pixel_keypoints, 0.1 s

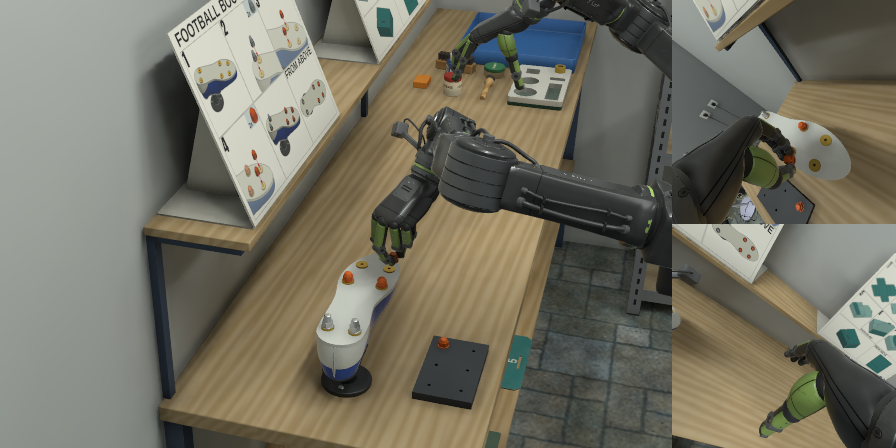R 275 -263 1900, 0 87 49, -92 -19 34, 96, tips 15 -12 123, 21 106 124, 4 106 125, -13 107 122, -28 104 102. L 95 49 1730, 0 87 49, 77 -31 55, 10, tips 15 -33 125, 24 -57 125, 7 -57 126, -10 -41 58, -22 -41 52. Base. Camera 1074, 0 -87 -49

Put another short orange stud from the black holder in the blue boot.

R653188500681289500619277500 L536435516539527514530534517t501491497i499504499m499506497r500501500l500500500 B500500500
